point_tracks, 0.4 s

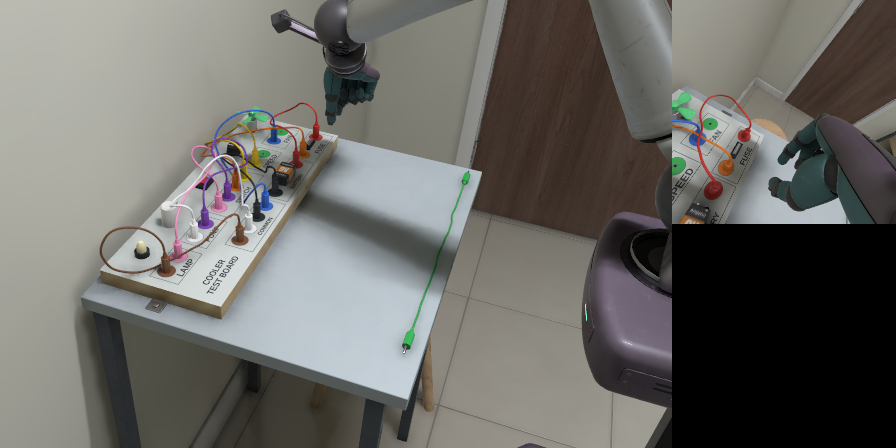R -1 -190 1201, -17 75 64, 36 -55 75, 8, tips 15 31 125, 15 63 126, 6 43 75, -10 41 66, -21 39 59. Base. Camera 1534, 7 -79 -61
0: (347.5, 47.3, 1.124)
1: (331.4, 115.0, 1.190)
2: (337.3, 108.0, 1.211)
3: (0.015, 0.031, 0.125)
4: (0.015, 0.063, 0.126)
5: (0.006, 0.043, 0.075)
6: (-0.010, 0.041, 0.066)
7: (-0.021, 0.039, 0.059)
base: (0.000, 0.000, 0.000)

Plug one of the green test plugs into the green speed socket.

0: (356.9, 70.7, 1.038)
1: (348.9, 146.5, 1.096)
2: (362.9, 141.6, 1.110)
4: (0.015, 0.064, 0.125)
6: (-0.010, 0.041, 0.067)
